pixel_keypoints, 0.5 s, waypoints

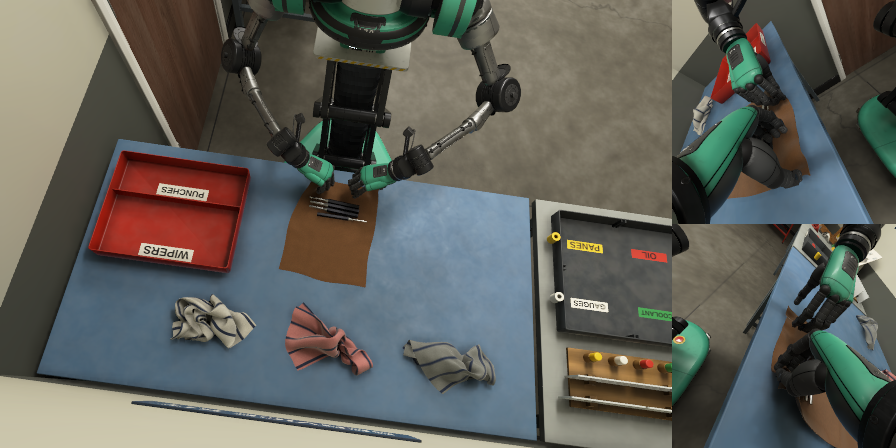R -45 -131 1375, -4 37 93, 96 26 -6, 0, tips 16 46 122, 23 55 126, 4 53 124, -13 49 122, -28 51 109. L 96 -114 1361, -10 37 92, 100 5 9, 62, tips 15 -7 125, 21 -84 126, 4 -84 125, -12 -83 122, -28 -89 109. Base. Camera 2083, 7 -36 -93

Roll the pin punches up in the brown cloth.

R485405500481433500487435501t503521489i498484493m501493497r500501500l500501500 L537418513540447512519445513t500492499i500505499m500505500r500502500l501506500 B500500500
